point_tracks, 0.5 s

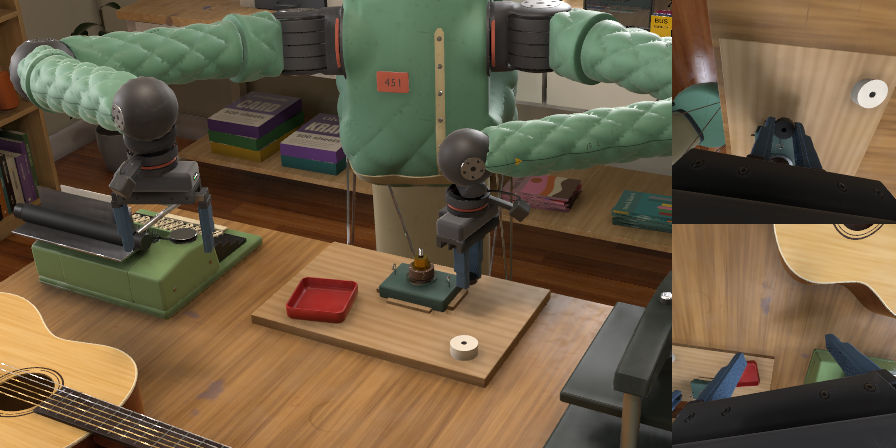R -244 26 1518, 7 88 47, -99 0 16, 110. L 213 83 1676, 7 88 47, -62 41 -67, 25. Camera 949, -7 -88 -47
0: (154.4, 166.5, 1.461)
1: (210.5, 241.5, 1.507)
2: (124.6, 240.9, 1.528)
10: (466.8, 208.3, 1.619)
11: (460.2, 280.8, 1.661)
12: (475.4, 268.3, 1.691)

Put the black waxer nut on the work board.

0: (154.4, 166.8, 1.462)
1: (210.4, 241.8, 1.507)
2: (124.6, 241.2, 1.529)
10: (473.1, 234.2, 1.635)
11: (464.5, 306.9, 1.673)
12: (483.1, 291.1, 1.710)
